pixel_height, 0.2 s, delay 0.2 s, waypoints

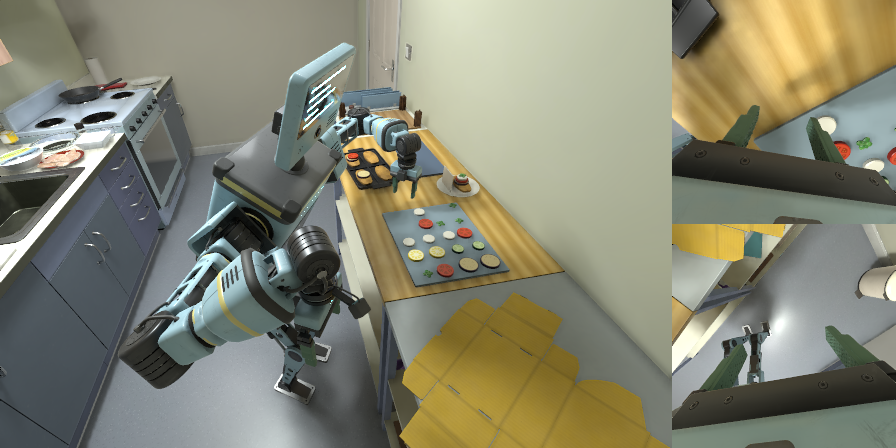R -55 567 376, 0 100 0, -36 0 -93, 110. L 232 753 1130, 0 100 0, 82 1 -58, 67. Base. Camera 823, -3 62 78, 100 6 0

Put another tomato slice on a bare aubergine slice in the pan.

R322331256 L417204071499498499500 B500500500
